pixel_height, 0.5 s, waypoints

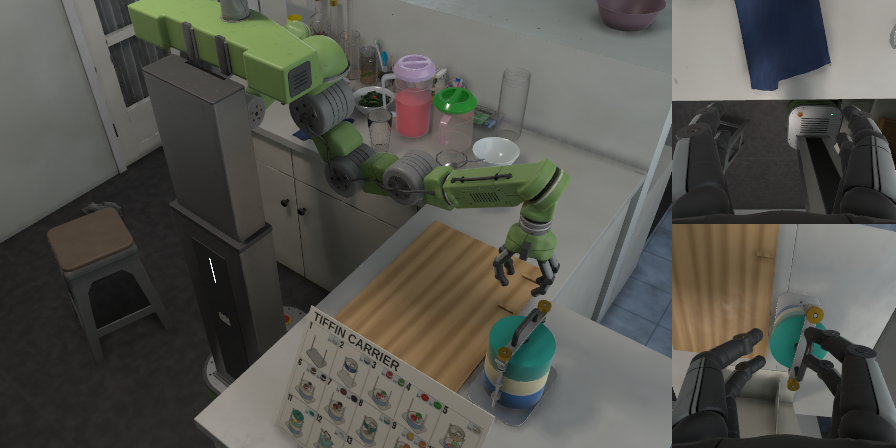R 344 981 919, 0 100 -1, 87 0 -50, 45, tips 18 -31 147, 18 31 146, -18 31 147, -18 -31 147. L -160 1102 1852, 0 100 0, 75 0 -66, 126, tips 18 74 147, 18 -74 147, -18 -74 147, -18 74 147. Base. Camera 1253, -3 66 75, 100 5 0

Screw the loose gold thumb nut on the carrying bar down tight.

R537251241500474500501i500500501m500500500r500500500 L302105151500500500500 B500500500
